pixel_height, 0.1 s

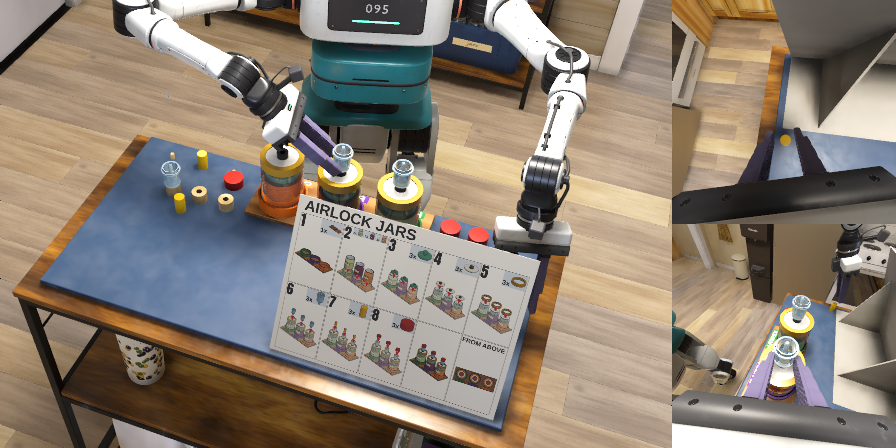R 44 1134 1235, 71 70 -10, -14 1 -99, 34. L 385 1226 964, -3 94 -34, -100 0 8, 37. Base. Camera 1318, 3 73 68, 100 -4 0

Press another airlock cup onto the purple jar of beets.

R335164175501500502487 L518303091500500500500 B500500500
